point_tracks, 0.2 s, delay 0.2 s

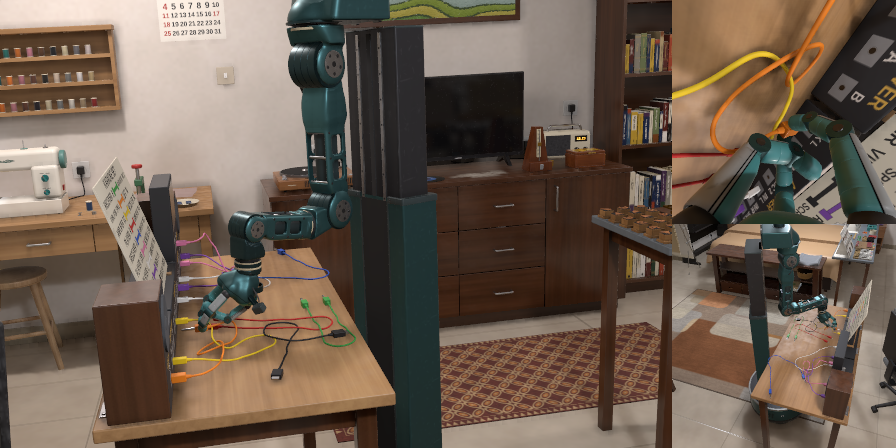R -287 227 1683, -64 77 5, -75 -60 -28, 23, tips 0 29 106, 13 7 150, -13 7 149. Base. Camera 628, -5 -97 -23
0: (239.5, 284.3, 1.677)
1: (212.9, 331.2, 1.689)
2: (197.5, 320.3, 1.677)
3: (0.000, 0.029, 0.106)
4: (0.013, 0.007, 0.150)
5: (-0.013, 0.007, 0.149)
base: (0.000, 0.000, 0.000)

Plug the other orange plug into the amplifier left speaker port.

0: (233.4, 285.3, 1.674)
1: (203.0, 329.7, 1.684)
2: (193.2, 322.4, 1.677)
3: (0.000, 0.029, 0.105)
4: (-0.005, -0.002, 0.138)
5: (0.005, -0.002, 0.138)
